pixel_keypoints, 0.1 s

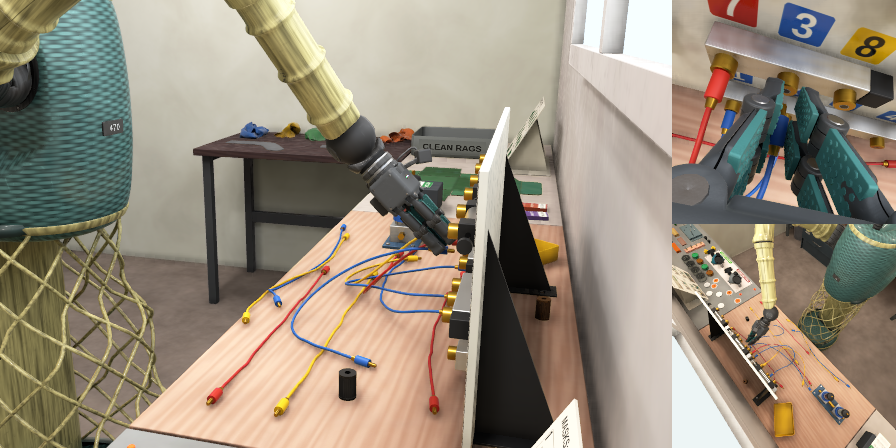R 182 23 1177, 68 73 0, -28 26 -92, 13. Camera 527, 0 -96 -27

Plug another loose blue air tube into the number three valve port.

R559442499606516494605521504
